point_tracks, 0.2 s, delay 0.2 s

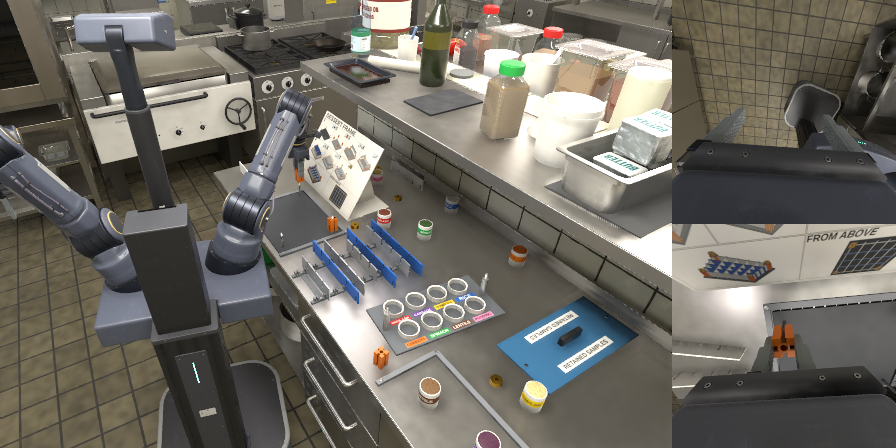R -147 -205 1800, 1 81 59, 50 51 -70, 27. L -892 -47 1355, 0 81 59, 85 -31 42, 110. Base. Camera 1009, 0 -81 -59
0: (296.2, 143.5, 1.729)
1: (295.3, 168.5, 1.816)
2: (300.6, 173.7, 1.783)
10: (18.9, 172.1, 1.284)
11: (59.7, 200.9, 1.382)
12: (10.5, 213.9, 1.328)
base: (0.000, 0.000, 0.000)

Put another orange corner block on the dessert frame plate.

0: (295.6, 146.0, 1.731)
1: (295.3, 171.4, 1.816)
2: (299.4, 175.5, 1.789)
10: (18.9, 172.2, 1.284)
11: (59.8, 200.9, 1.382)
12: (10.5, 213.9, 1.327)
